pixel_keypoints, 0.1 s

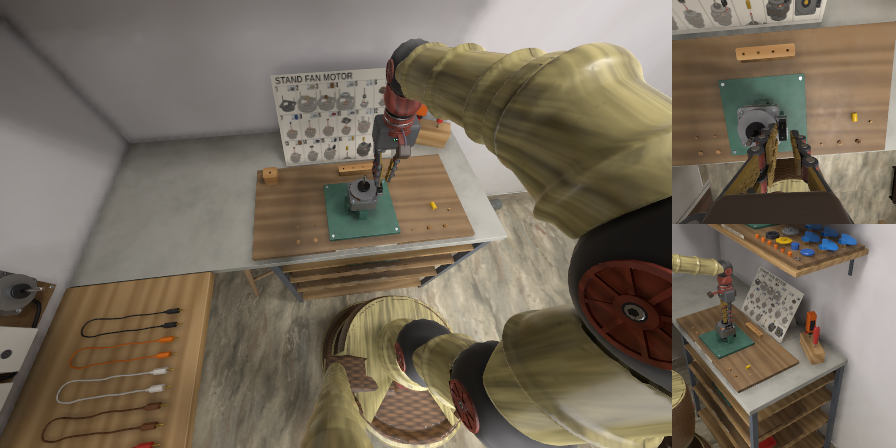R 132 -135 630, 1 47 88, 100 -8 3, 20. Camera 677, 0 -47 -88

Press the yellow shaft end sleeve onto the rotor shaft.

R566365473547422475564419476
